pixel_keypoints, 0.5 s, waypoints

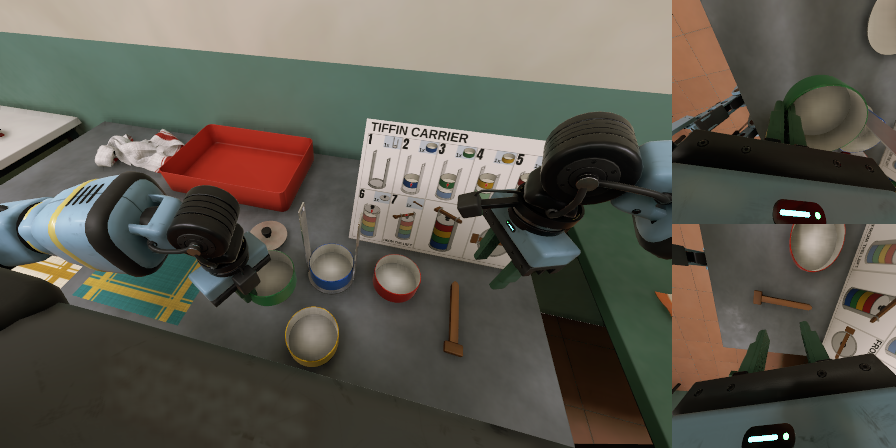R 249 70 417, 0 65 76, -11 -76 65, 44. L -165 131 488, 0 64 77, 63 -59 50, 3. Base. Head 14 50. Camera 564, 0 -64 -77

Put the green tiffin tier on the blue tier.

R696489503 L448569466461611472456624475 B500500500 E500500
